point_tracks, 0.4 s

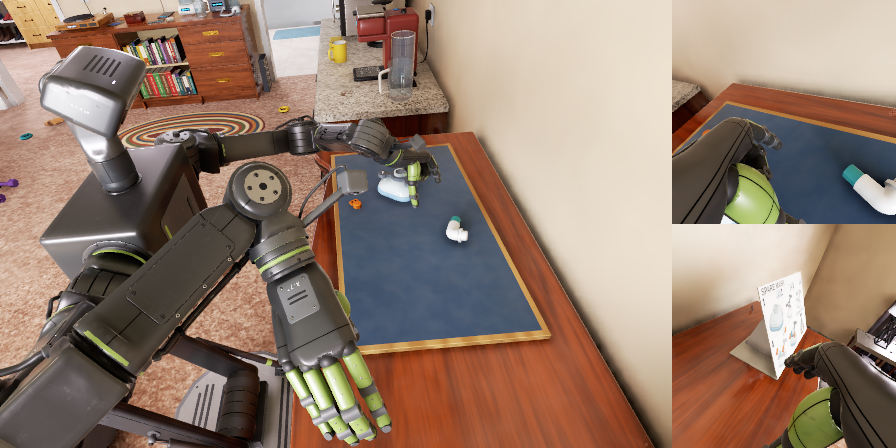R 29 163 423, 43 76 49, 17 47 -87, 96, tips 15 -12 123, 21 106 124, 4 106 125, -13 107 122, -28 104 102. L 219 -82 938, 38 80 47, -63 59 -50, 61, tips 15 5 124, 15 -98 125, 6 -43 74, -10 -40 66, -21 -39 60. Base. Camera 1619, -9 -75 -66
0: (310.9, 300.0, 0.364)
1: (351.1, 334.2, 0.473)
2: (375.8, 421.1, 0.372)
3: (0.015, -0.012, 0.123)
4: (0.021, 0.106, 0.124)
5: (0.004, 0.106, 0.125)
6: (-0.013, 0.107, 0.122)
7: (-0.028, 0.104, 0.102)
10: (411.4, 144.6, 0.882)
11: (417.0, 198.4, 0.918)
12: (434.1, 180.0, 0.958)
13: (0.015, 0.005, 0.124)
14: (0.015, -0.098, 0.125)
15: (0.006, -0.043, 0.074)
16: (-0.010, -0.040, 0.066)
17: (-0.021, -0.039, 0.060)
base: (0.000, 0.000, 0.000)

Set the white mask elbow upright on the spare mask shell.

0: (310.3, 300.7, 0.363)
1: (350.8, 334.7, 0.473)
2: (375.4, 421.8, 0.372)
10: (418.8, 164.1, 0.853)
11: (438.4, 217.0, 0.869)
12: (446.6, 197.3, 0.922)
13: (0.015, 0.004, 0.125)
14: (0.015, -0.097, 0.126)
15: (0.006, -0.044, 0.074)
